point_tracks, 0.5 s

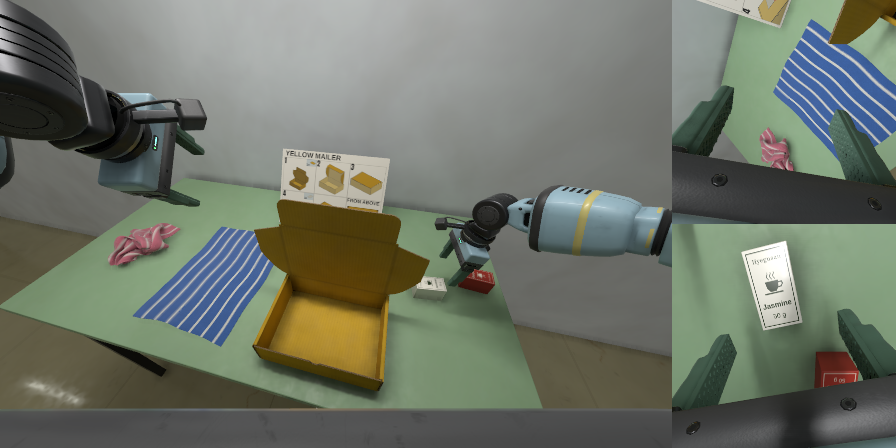R 315 122 628, -15 72 68, 11 -67 73, 85. L -238 -81 370, 0 14 99, 0 99 -14, 80. Base. Head 0 42. Camera 1438, 0 -74 -67
0: (472.0, 237.8, 0.546)
1: (452.7, 282.9, 0.589)
2: (443.1, 252.3, 0.666)
10: (123.1, 136.0, 0.251)
11: (188.4, 203.7, 0.363)
12: (194.0, 145.6, 0.377)
base: (0.000, 0.000, 0.000)
head: (0.000, 0.732)

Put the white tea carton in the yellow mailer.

0: (454.0, 254.9, 0.582)
1: (436.3, 294.8, 0.628)
2: (430.0, 266.3, 0.700)
10: (123.5, 135.7, 0.252)
11: (188.6, 203.5, 0.364)
12: (194.2, 145.5, 0.378)
